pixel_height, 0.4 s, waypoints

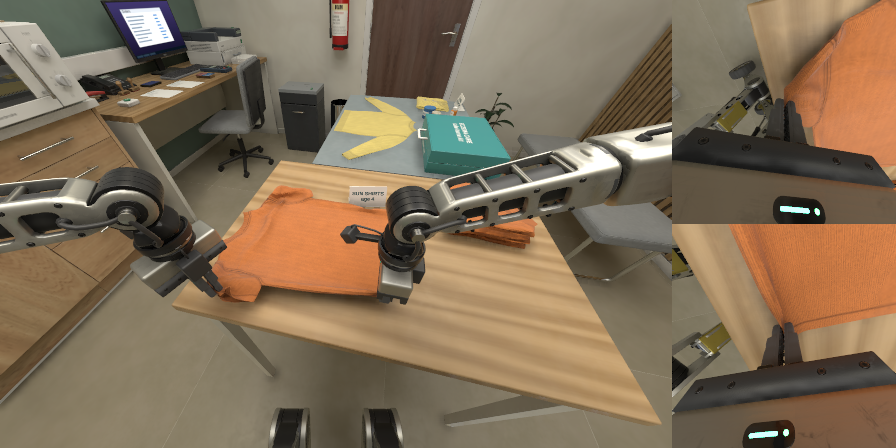R 97 414 209, -2 100 -4, 22 4 98, 4. L -230 381 206, 9 100 -3, 58 -3 81, 3. Base. Head 0 46. Camera 452, 0 72 70, 100 0 0

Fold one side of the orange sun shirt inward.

R386286047493500502502 L217257102493482484502 E500499
